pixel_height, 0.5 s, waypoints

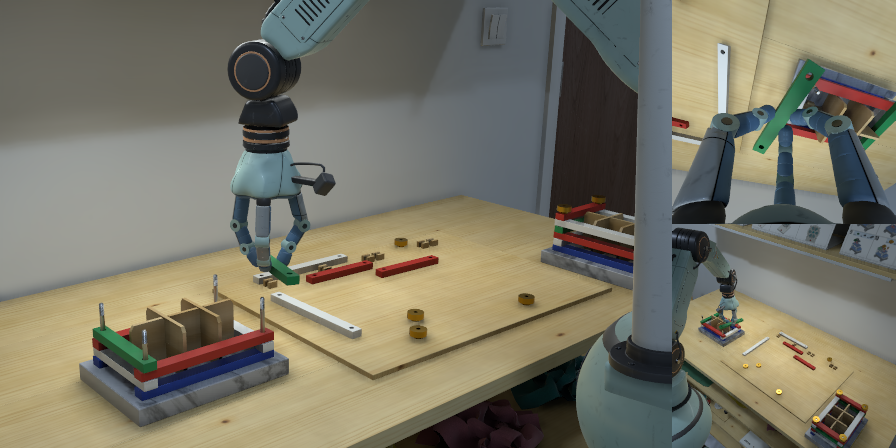R -86 370 1091, 1 100 1, -88 1 -47, 18, tips 0 -20 147, 12 9 145, -12 9 145. Base. Camera 514, 0 28 96, 100 -1 0

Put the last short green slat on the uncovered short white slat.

R231275134500475500486t500507497i498496499m501496499 B500501500
